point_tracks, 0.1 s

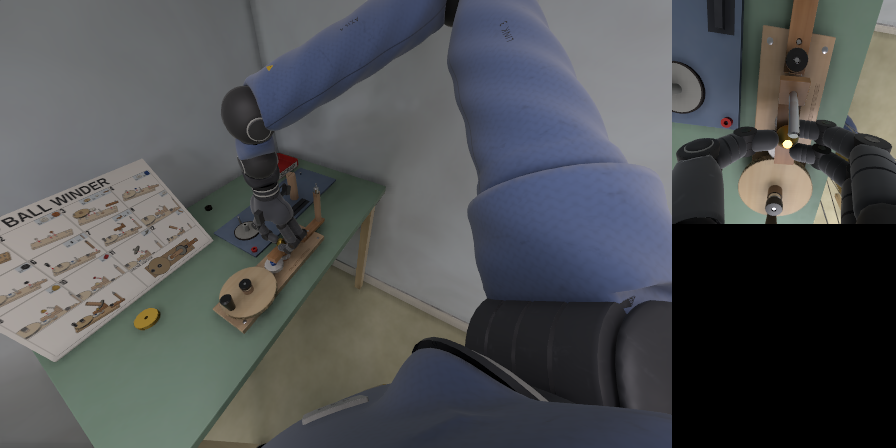R -160 57 645, 0 72 70, 90 31 -31, 13, tips 0 -18 157, 15 18 159, -15 18 159. Base. Camera 577, 0 -71 -70
0: (271.1, 211.3, 0.562)
1: (274.7, 240.8, 0.650)
2: (284.0, 244.6, 0.640)
3: (0.000, -0.018, 0.157)
4: (0.015, 0.018, 0.159)
5: (-0.015, 0.018, 0.159)
base: (0.000, 0.000, 0.000)

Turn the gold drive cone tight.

0: (271.8, 211.0, 0.562)
1: (278.2, 240.3, 0.651)
2: (281.7, 244.4, 0.640)
3: (0.000, -0.006, 0.151)
4: (0.015, 0.008, 0.154)
5: (-0.015, 0.008, 0.154)
